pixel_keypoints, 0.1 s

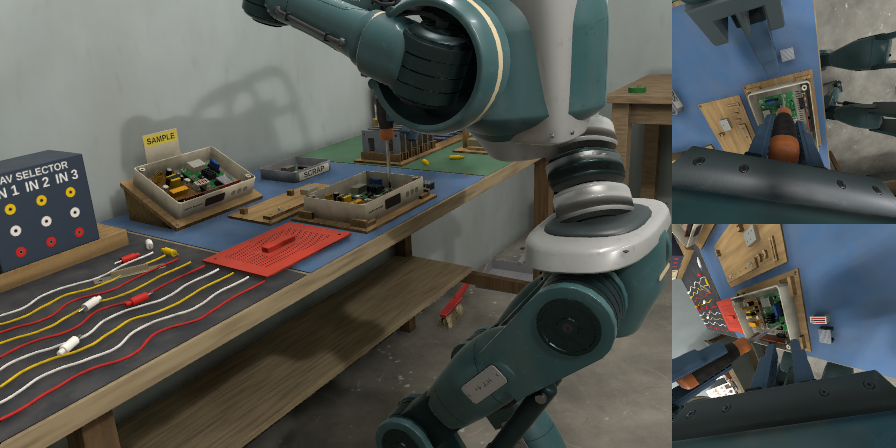R 157 -195 1371, -34 90 -26, 52 41 75, 20. L 101 -220 1292, 8 95 30, 43 24 -87, 29. Base. Camera 376, -8 -95 -31

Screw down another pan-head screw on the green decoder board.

R590290500 L546244498549337508549335490 B500500500
